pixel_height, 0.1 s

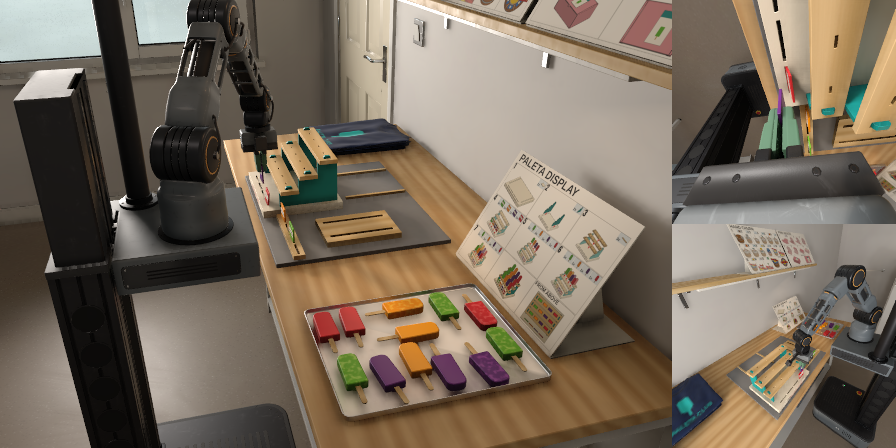R -217 632 1612, 2 100 -8, 97 0 26, 3. Base. Camera 775, -1 45 89, 100 1 0

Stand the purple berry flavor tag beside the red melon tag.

R257163138500500500497 B500500500
